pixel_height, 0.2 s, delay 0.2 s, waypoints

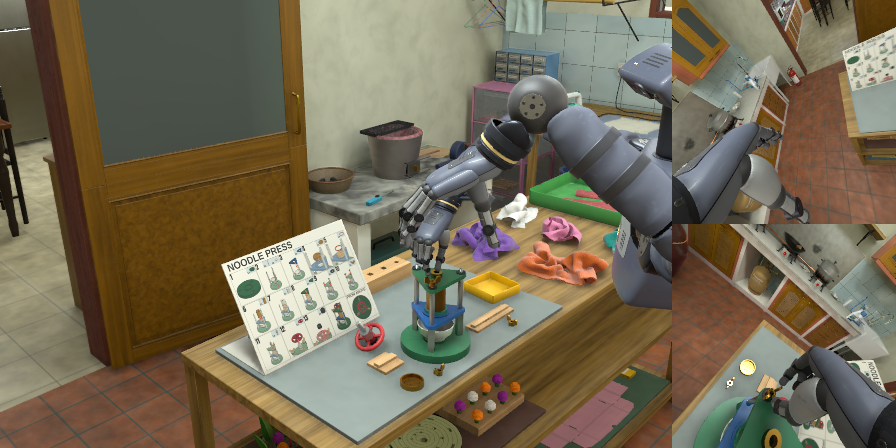R 202 724 1511, 0 100 0, -73 0 -69, 9, tips 15 30 124, 15 64 125, 6 43 74, -10 41 66, -21 39 60. L 149 398 931, 0 100 0, 97 0 -26, 96, tips 15 12 123, 21 -106 124, 4 -106 125, -13 -107 122, -28 -104 102. Base. Camera 978, -1 37 93, 100 3 0

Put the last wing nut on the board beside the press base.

R432267254501562499501t500500500i500500500m500500500r500500499l500500499 L450237579 B500500500
